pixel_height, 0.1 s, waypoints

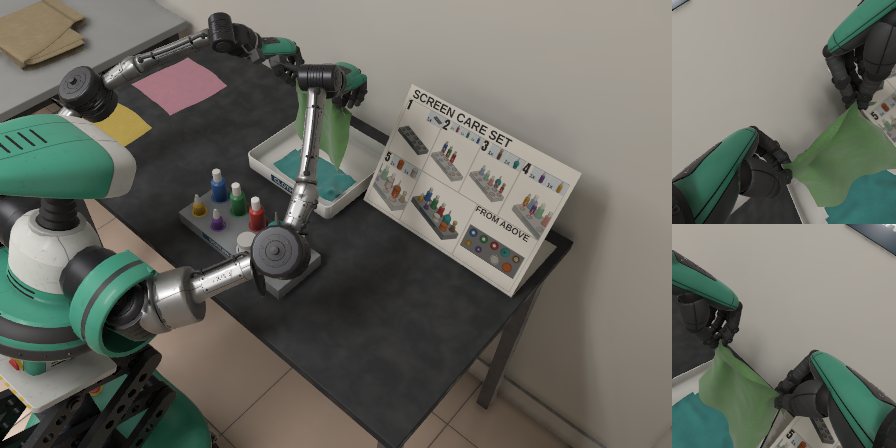R 13 862 1121, 3 97 25, 45 -23 86, 0, tips 13 40 126, 21 51 126, 4 48 126, -12 47 121, -28 49 109. L -92 887 1225, 25 97 5, -78 24 -58, 0, tips 15 -45 123, 21 -57 126, 4 -52 124, -13 -49 122, -28 -52 109. Base. Camera 1124, 1 75 66, 100 -1 0

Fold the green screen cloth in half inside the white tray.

R339100258t504521493i499487495m500495497r500500500 L293081233499499499500t502492496i499508497m500501500r500499500l500500500 B500500500
